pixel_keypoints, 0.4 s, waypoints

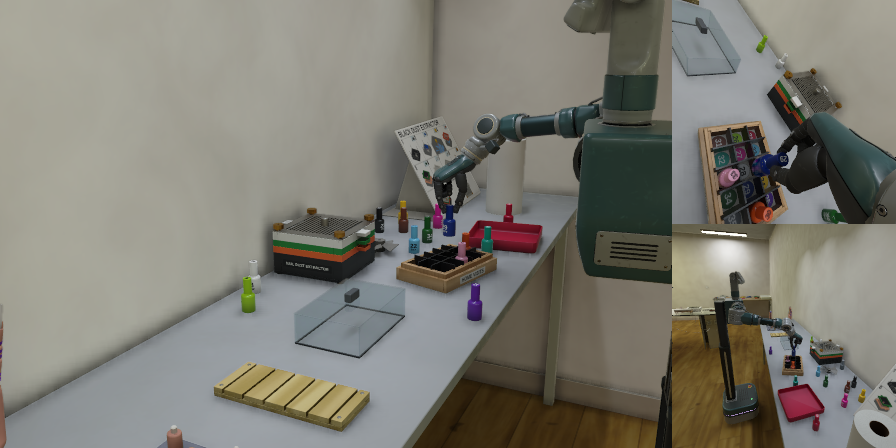R 289 -41 1713, 2 97 26, -100 2 -2, 7, tips 16 29 125, 17 58 126, 7 45 63, -10 43 56, -22 42 51. Base. Camera 1488, -2 -96 -27

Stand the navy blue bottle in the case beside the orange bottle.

R620425517623492517615492517t502516496i501485495m500500501r500500500l500500500 B500500500
